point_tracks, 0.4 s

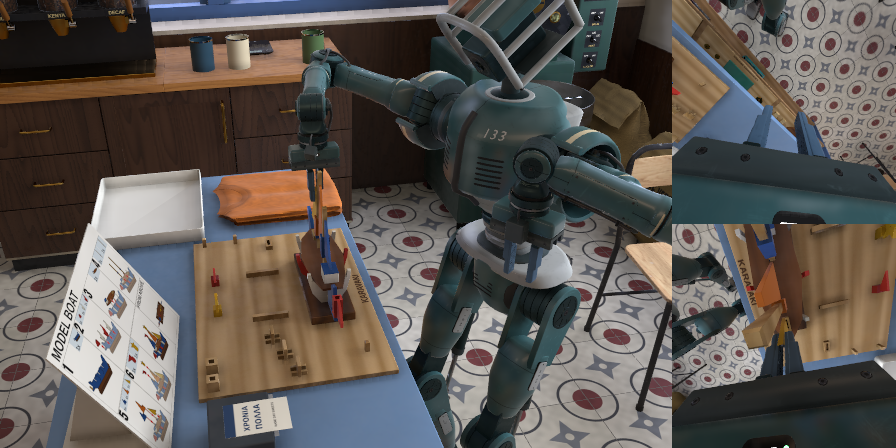R -47 -67 1571, 3 91 42, -98 11 -17, 5. L 318 79 1164, 2 86 50, 74 33 -59, 32. Base. Camera 1809, -1 -87 -50
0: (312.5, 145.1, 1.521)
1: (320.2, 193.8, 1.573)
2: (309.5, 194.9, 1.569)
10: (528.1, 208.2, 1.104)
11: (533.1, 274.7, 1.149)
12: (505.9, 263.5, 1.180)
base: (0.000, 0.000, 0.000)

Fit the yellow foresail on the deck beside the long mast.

0: (311.9, 148.0, 1.526)
1: (318.5, 196.6, 1.577)
2: (309.9, 197.5, 1.574)
10: (528.0, 208.2, 1.104)
11: (533.0, 274.6, 1.149)
12: (505.8, 263.5, 1.180)
